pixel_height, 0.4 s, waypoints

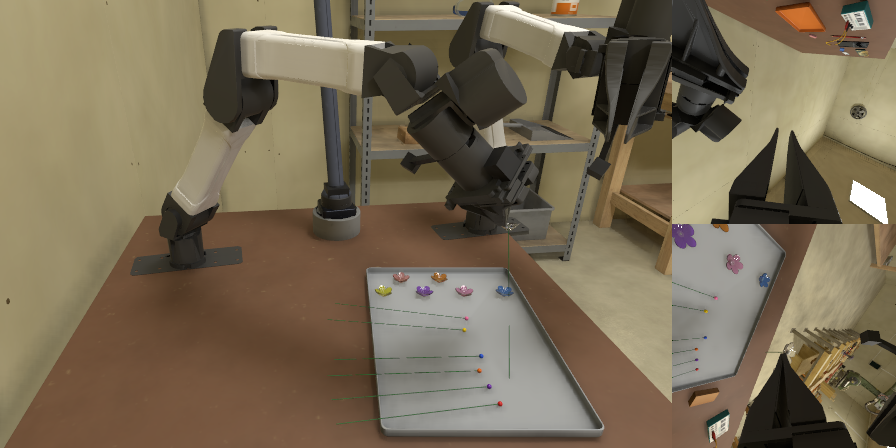R 218 274 582, 71 70 6, 53 -59 61, 1. L 325 147 540, -53 6 -85, 85 -3 -53, 15. Camera 449, 0 43 90, 100 0 0

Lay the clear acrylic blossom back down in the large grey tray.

R486226133457479524499 L617134302500500500500
